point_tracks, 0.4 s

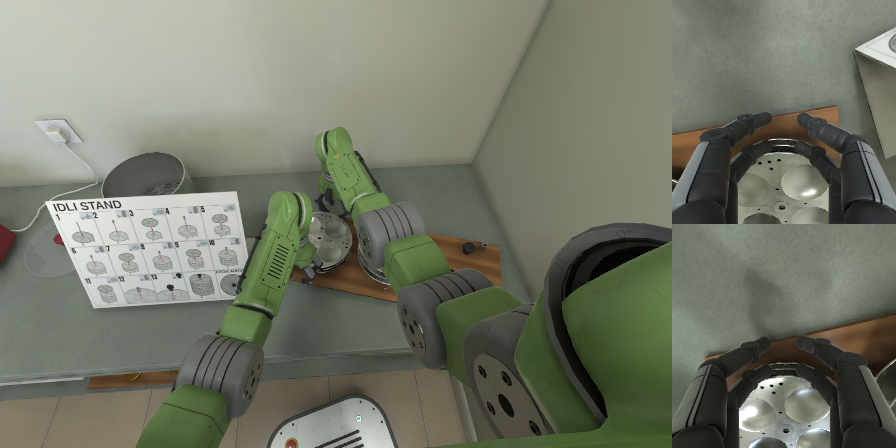R 1 -46 951, 2 54 84, 91 35 -24, 27, tips 18 -22 147, 18 22 147, -18 22 147, -18 -22 147. L -95 126 834, -1 60 80, -91 -34 24, 27, tips 18 22 146, 18 -22 146, -18 -22 146, -18 22 146. Base. Camera 811, 0 -57 -82
0: (334.5, 182.1, 0.850)
1: (328.1, 205.3, 0.957)
2: (342.3, 210.5, 0.946)
3: (0.018, -0.022, 0.147)
4: (0.018, 0.022, 0.147)
5: (-0.018, 0.022, 0.147)
6: (-0.018, -0.022, 0.147)
10: (295.0, 246.1, 0.738)
11: (291.2, 267.2, 0.840)
12: (307.0, 274.0, 0.829)
13: (0.018, 0.022, 0.146)
14: (0.018, -0.022, 0.146)
15: (-0.018, -0.022, 0.146)
16: (-0.018, 0.022, 0.146)
base: (0.000, 0.000, 0.000)

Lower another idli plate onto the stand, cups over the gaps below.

0: (333.9, 182.5, 0.849)
1: (327.5, 205.7, 0.955)
2: (341.9, 211.0, 0.944)
5: (-0.018, 0.021, 0.146)
6: (-0.018, -0.022, 0.146)
10: (295.5, 244.5, 0.738)
11: (291.7, 265.6, 0.840)
12: (307.5, 272.4, 0.829)
